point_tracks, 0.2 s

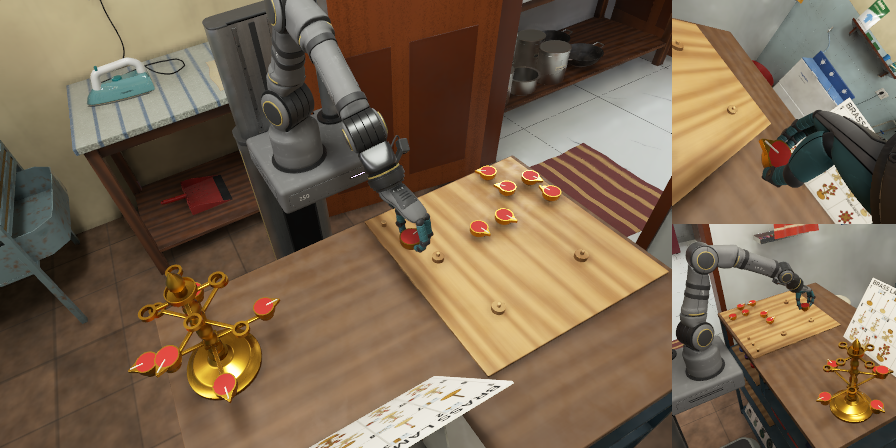R 142 23 834, 11 69 71, 58 54 -61, 35, tips 12 14 105, 18 61 105, 3 62 105. Base. Camera 830, -12 -69 -71
0: (411.8, 187.2, 0.748)
1: (401.4, 227.5, 0.851)
2: (421.7, 243.9, 0.817)
3: (0.012, 0.014, 0.105)
4: (0.018, 0.061, 0.105)
5: (0.003, 0.062, 0.105)
base: (0.000, 0.000, 0.000)

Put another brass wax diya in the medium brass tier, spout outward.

0: (370.0, 198.3, 0.723)
1: (366.8, 240.8, 0.821)
2: (381.1, 253.4, 0.796)
3: (0.013, 0.028, 0.102)
4: (0.017, 0.053, 0.103)
5: (0.003, 0.057, 0.104)
